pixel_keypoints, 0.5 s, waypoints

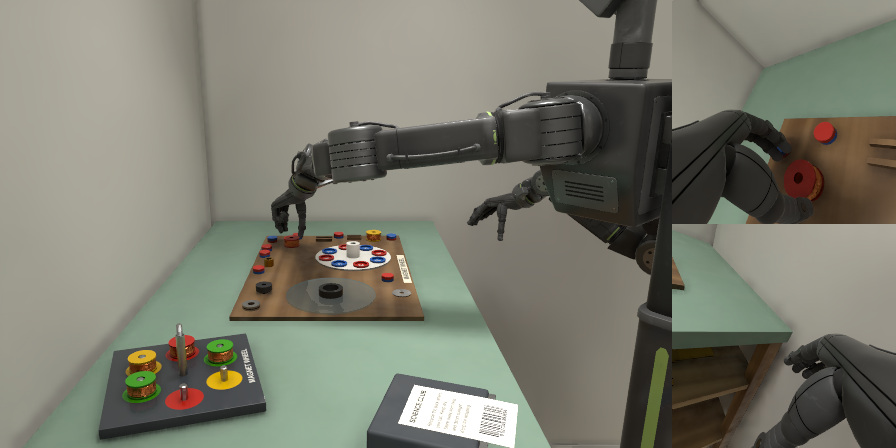R 391 14 1465, -35 91 23, -58 -40 71, 81, tips 13 -10 103, 18 89 104, 3 90 105, -11 90 102, -24 88 86. L -106 15 1348, 0 96 27, 73 18 -66, 47, tips 13 -10 105, 20 -69 105, 5 -69 105, -8 -34 56, -18 -33 50. Base. Camera 430, -1 -96 -27

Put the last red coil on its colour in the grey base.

R666443500 L454448504466525502445516506t500500500i500500500m500500500l500500500 B500500500
